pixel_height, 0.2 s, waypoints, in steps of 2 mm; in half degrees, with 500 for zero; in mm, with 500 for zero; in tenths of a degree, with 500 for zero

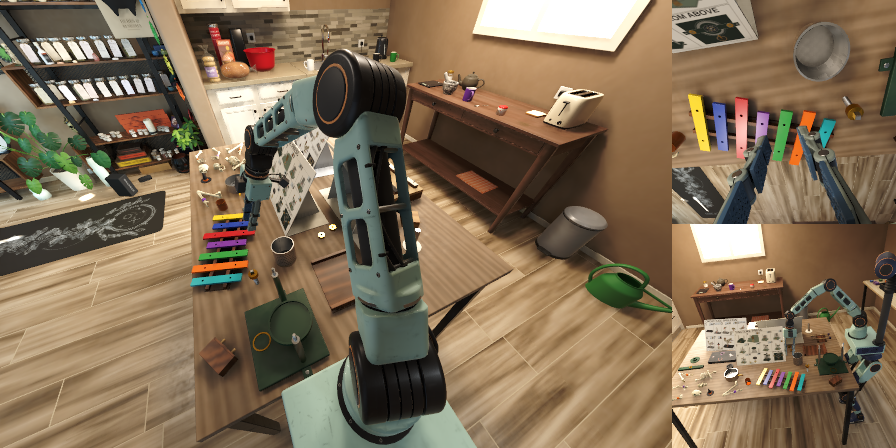R -283 514 525, -35 94 -6, 51 14 -85, 39. Base. Camera 1493, 0 71 70, 100 0 0

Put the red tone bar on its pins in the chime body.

R239217469489526509500 B500499500
